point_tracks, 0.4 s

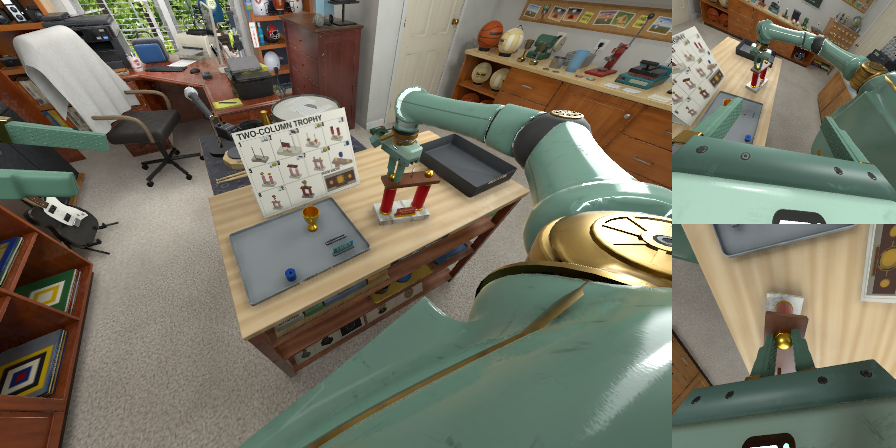R 182 -151 704, -1 65 76, -52 -65 56, 22. L -268 -68 233, 85 -5 53, 47 56 -69, 110. Camera 619, 0 -65 -76
0: (401.8, 139.4, 0.613)
1: (397.4, 178.7, 0.693)
2: (388.6, 171.5, 0.716)
10: (-155.0, 141.9, 0.169)
11: (51.7, 185.7, 0.188)
12: (93.9, 139.2, 0.277)

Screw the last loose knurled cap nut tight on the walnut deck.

0: (401.9, 139.7, 0.613)
1: (393.1, 177.3, 0.698)
2: (392.7, 173.3, 0.711)
10: (-155.2, 142.0, 0.169)
11: (51.6, 185.8, 0.188)
12: (93.9, 139.2, 0.277)
